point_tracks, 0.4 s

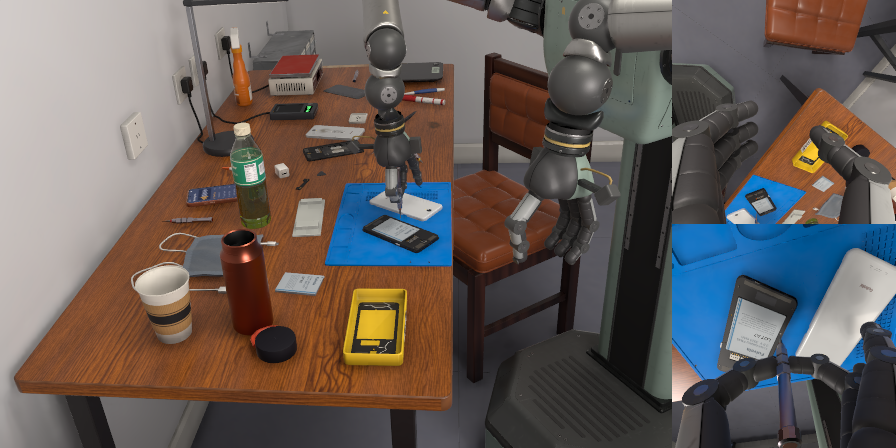R 133 -55 1500, 17 87 47, 29 -50 82, 5, tips 0 -13 129, 23 81 144, 0 10 131, -23 81 144. L 288 34 1012, -8 90 42, -91 10 -40, 52, tips 0 36 145, 23 -34 146, 0 -34 146, -23 -34 146. Base. Camera 770, -8 -87 -49
0: (391.4, 143.2, 1.444)
1: (397.8, 199.2, 1.490)
2: (400.4, 193.5, 1.510)
3: (0.000, -0.013, 0.129)
4: (0.023, 0.081, 0.144)
5: (0.000, 0.010, 0.131)
6: (-0.023, 0.081, 0.144)
10: (559.4, 167.2, 0.962)
11: (520.1, 250.4, 0.998)
12: (561.4, 244.4, 1.027)
13: (0.000, 0.036, 0.145)
14: (0.023, -0.034, 0.146)
15: (0.000, -0.034, 0.146)
16: (-0.023, -0.034, 0.146)
base: (0.000, 0.000, 0.000)

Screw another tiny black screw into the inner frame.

0: (390.9, 145.1, 1.435)
1: (400.3, 198.0, 1.493)
2: (393.8, 195.0, 1.507)
3: (0.000, 0.009, 0.112)
4: (0.023, 0.082, 0.144)
5: (0.000, -0.024, 0.098)
6: (-0.023, 0.082, 0.144)
10: (559.8, 167.3, 0.962)
11: (520.5, 250.5, 0.998)
12: (561.7, 244.5, 1.027)
15: (0.000, -0.034, 0.147)
16: (-0.023, -0.034, 0.147)
